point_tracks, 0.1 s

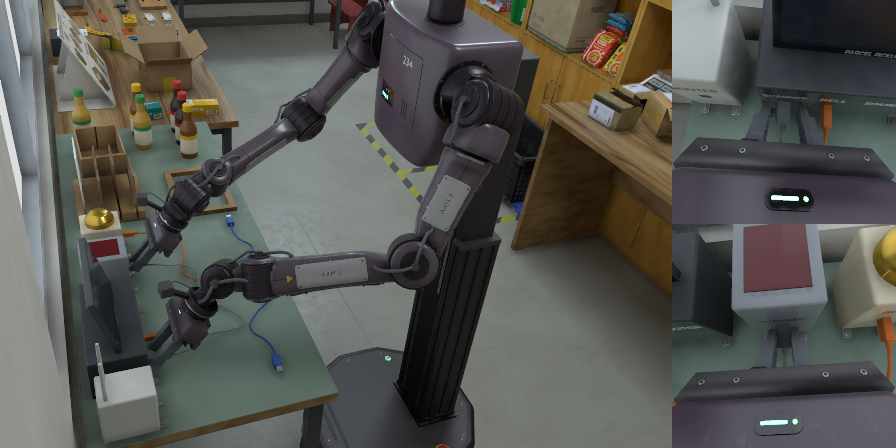R -459 89 1518, -66 72 22, -37 -56 75, 17. L -352 253 1296, -66 72 22, -36 -56 75, 34. Base. Camera 1032, 9 -82 -57
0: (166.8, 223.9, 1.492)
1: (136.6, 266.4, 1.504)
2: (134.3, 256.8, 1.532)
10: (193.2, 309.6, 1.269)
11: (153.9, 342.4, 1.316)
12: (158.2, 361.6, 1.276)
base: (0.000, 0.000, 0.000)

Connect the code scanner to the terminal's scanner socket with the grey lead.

0: (167.2, 223.7, 1.492)
1: (137.3, 268.3, 1.498)
2: (134.0, 254.3, 1.538)
10: (193.6, 309.6, 1.269)
11: (154.2, 342.3, 1.316)
12: (158.5, 361.6, 1.276)
